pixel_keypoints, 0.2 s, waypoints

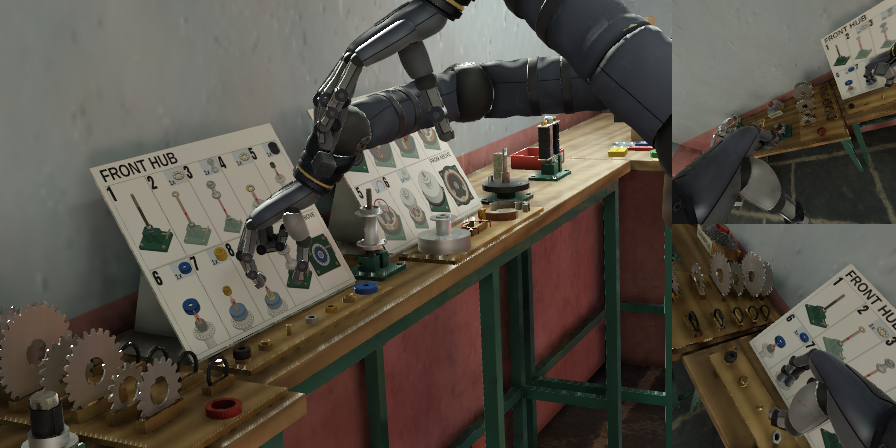R -80 72 1561, 7 97 23, -99 5 11, 37, tips 15 21 124, 24 73 126, 6 73 125, -10 40 66, -22 39 59. L 52 -93 1142, 7 97 22, 99 -4 -14, 96, tips 15 12 123, 21 -106 124, 4 -106 125, -13 -107 122, -28 -104 102. Base. Camera 1353, -7 -97 -22

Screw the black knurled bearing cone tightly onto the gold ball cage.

R407497450437627451392629451t500499500i500500500m500500500r500500499l500500500 L543185500606359500494367500 B500500500
